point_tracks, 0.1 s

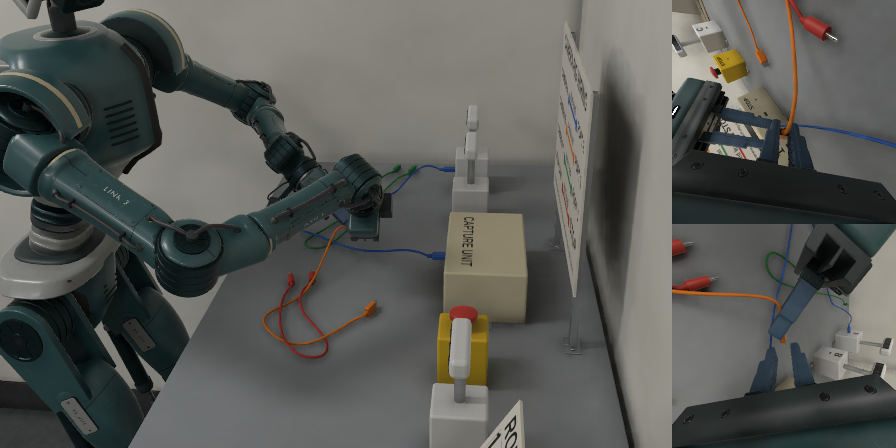R 63 2 1482, 15 34 93, 6 -94 34, 20. L 36 11 1513, 64 68 -35, 15 33 93, 12. Base. Camera 1587, -5 -90 -43
0: (362.3, 199.1, 1.371)
1: (370.2, 234.8, 1.475)
2: (371.1, 213.5, 1.489)
10: (312.9, 184.5, 1.555)
11: (356.3, 231.8, 1.528)
12: (354.0, 226.1, 1.498)
base: (0.000, 0.000, 0.000)

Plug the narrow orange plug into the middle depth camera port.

0: (359.8, 190.6, 1.331)
1: (367.5, 228.4, 1.436)
2: (368.4, 206.7, 1.449)
10: (321.4, 175.6, 1.572)
11: (364.9, 222.1, 1.550)
12: (363.5, 219.8, 1.531)
